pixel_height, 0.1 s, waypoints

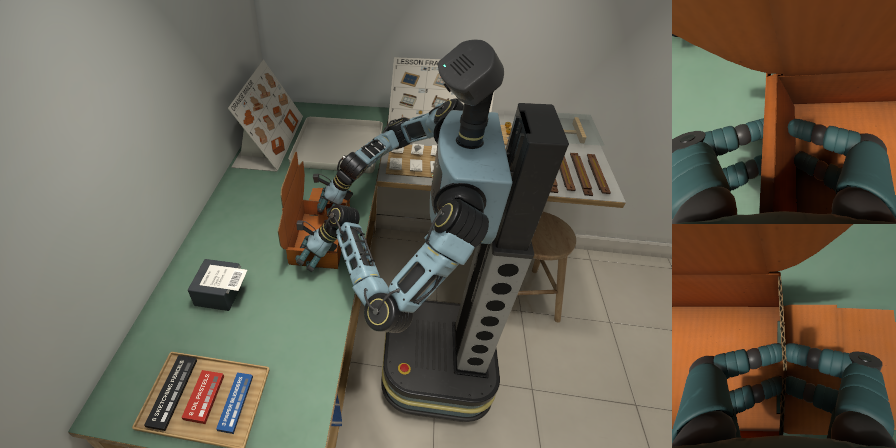R -78 1002 1138, -49 87 7, 13 0 99, 0, tips 19 -6 107, 19 6 107, -19 6 107, -19 -7 107. L -138 1009 913, -61 79 -1, 14 12 98, 11, tips 19 11 108, 19 -16 108, -19 -13 108, -19 18 108. Base. Camera 1027, -2 68 73, 100 3 0

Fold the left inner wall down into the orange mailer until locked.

R321209025500500500500t500511491i500484484m500485488r500515486 L299258022521501501501t500501500i500499500m500499500r500500500 B500500500
